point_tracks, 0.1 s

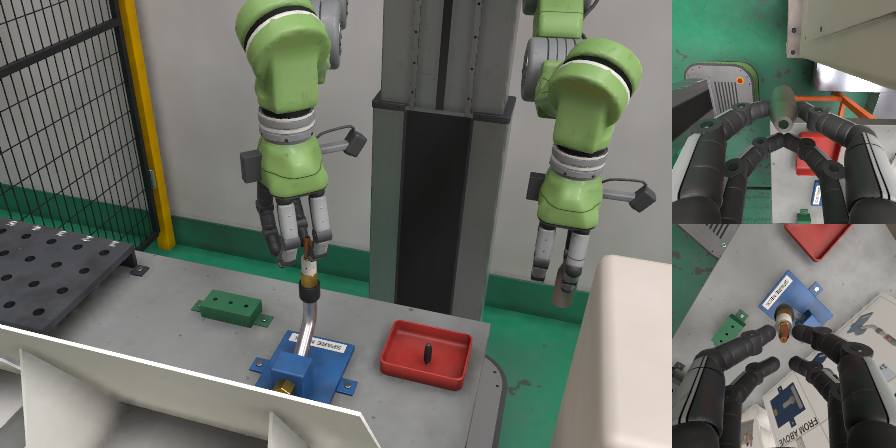R -50 28 771, 1 84 54, 42 49 -76, 14, tips 18 -15 146, 18 16 146, -18 12 146, -18 -12 146. L 278 62 828, 1 84 54, -32 51 -80, 19, tips 18 16 145, 18 -19 145, -18 -4 145, -18 5 145. Base. Camera 627, -1 -84 -54
0: (287.9, 156.6, 0.705)
1: (287.4, 239.4, 0.784)
2: (298.0, 254.5, 0.757)
3: (0.018, -0.015, 0.146)
4: (0.018, 0.016, 0.146)
5: (-0.018, 0.012, 0.146)
6: (-0.018, -0.012, 0.146)
10: (570.0, 189.8, 0.763)
11: (551.5, 280.4, 0.812)
12: (553.2, 263.0, 0.843)
13: (0.018, 0.016, 0.145)
14: (0.018, -0.019, 0.145)
15: (-0.018, -0.004, 0.145)
16: (-0.018, 0.005, 0.145)
base: (0.000, 0.000, 0.000)

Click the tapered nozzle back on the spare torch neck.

0: (292.2, 158.2, 0.700)
1: (285.3, 243.9, 0.774)
2: (308.0, 254.6, 0.755)
3: (0.018, -0.016, 0.147)
5: (-0.018, 0.015, 0.146)
6: (-0.018, -0.015, 0.146)
10: (570.0, 189.4, 0.763)
11: (551.9, 276.6, 0.818)
12: (552.9, 265.9, 0.837)
13: (0.018, -0.017, 0.126)
14: (0.017, 0.029, 0.109)
15: (-0.018, 0.039, 0.106)
16: (-0.018, -0.039, 0.106)
